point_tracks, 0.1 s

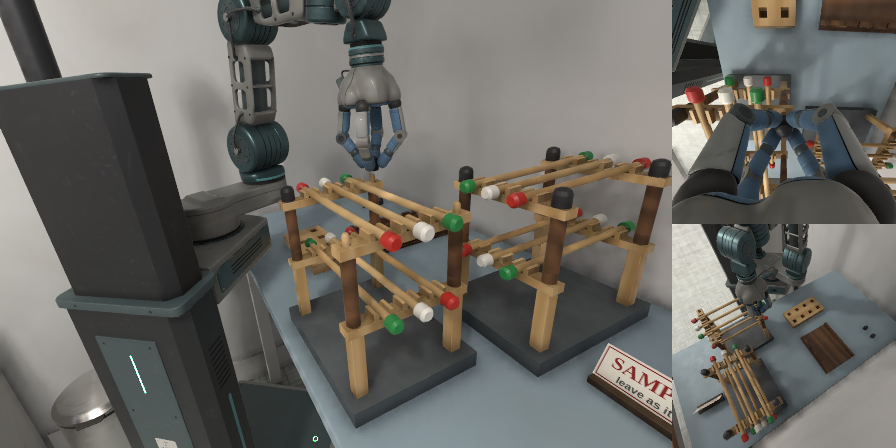R 67 -121 633, 9 92 37, 94 4 -34, 16, tips 0 -17 156, 17 0 157, 0 18 157, -18 0 157. Base. Camera 431, -10 -92 -37
0: (367.2, 89.6, 0.588)
1: (361.5, 158.5, 0.639)
2: (380.4, 158.0, 0.627)
3: (0.000, -0.017, 0.156)
4: (0.017, 0.000, 0.157)
5: (0.000, 0.018, 0.157)
6: (-0.018, 0.000, 0.157)
base: (0.000, 0.000, 0.000)

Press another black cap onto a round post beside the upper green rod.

0: (367.4, 92.7, 0.591)
1: (365.4, 161.0, 0.639)
2: (376.6, 160.7, 0.632)
3: (0.000, 0.002, 0.146)
4: (-0.014, 0.001, 0.136)
5: (0.000, -0.014, 0.136)
6: (0.014, 0.001, 0.135)
